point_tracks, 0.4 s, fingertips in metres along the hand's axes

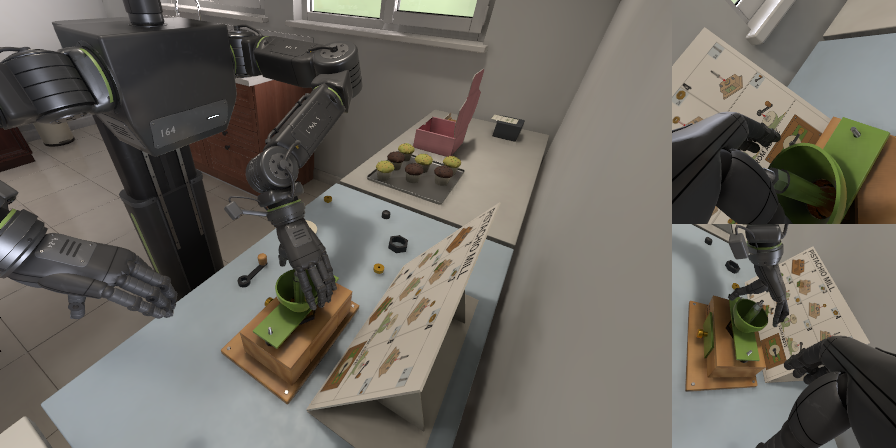R -254 96 380, -4 78 62, 97 -13 22, 81, tips 13 -10 103, 18 89 104, 3 90 105, -11 90 102, -24 88 86. L -67 106 563, -4 78 62, -58 -52 62, 81, tips 13 19 99, 17 -95 102, 3 -98 101, -10 -99 97, -24 -96 80. Base. Camera 591, 4 -79 -62
0: (76.8, 225.0, 0.305)
1: (75.5, 310.7, 0.368)
2: (168.9, 295.5, 0.391)
3 thumb: (0.013, -0.010, 0.103)
4 index: (0.018, 0.089, 0.104)
5 middle: (0.003, 0.090, 0.105)
6 ring: (-0.011, 0.090, 0.102)
7 little: (-0.024, 0.088, 0.086)
10: (294.9, 230.6, 0.488)
11: (283.9, 265.1, 0.594)
12: (312.6, 301.5, 0.531)
13 thumb: (0.013, 0.019, 0.099)
14 index: (0.017, -0.095, 0.102)
15 middle: (0.003, -0.098, 0.101)
16 ring: (-0.010, -0.099, 0.097)
17 little: (-0.024, -0.096, 0.080)
base: (0.000, 0.000, 0.000)

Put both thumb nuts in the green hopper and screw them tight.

0: (76.8, 224.8, 0.305)
1: (75.6, 310.5, 0.369)
2: (168.9, 295.3, 0.391)
10: (302.4, 207.3, 0.472)
11: (289.8, 247.1, 0.578)
12: (320.1, 282.4, 0.515)
14 index: (0.017, -0.098, 0.099)
15 middle: (0.004, -0.099, 0.100)
17 little: (-0.024, -0.095, 0.081)
